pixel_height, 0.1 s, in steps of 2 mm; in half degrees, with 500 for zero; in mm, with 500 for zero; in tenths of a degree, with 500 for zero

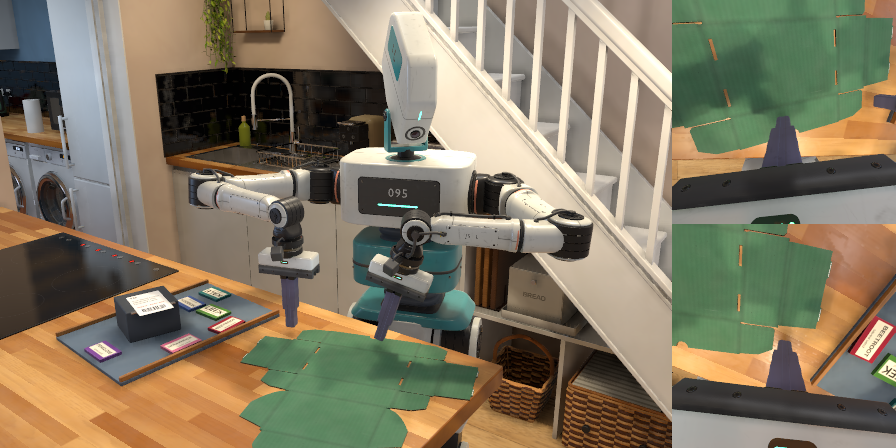R -117 645 1322, 0 100 0, -94 0 34, 0. L 82 644 1248, -27 96 10, -90 -29 33, 0. Base. Camera 1608, -1 30 95, 100 2 0

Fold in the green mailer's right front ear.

R291326473500500500501 L380339474500500500500
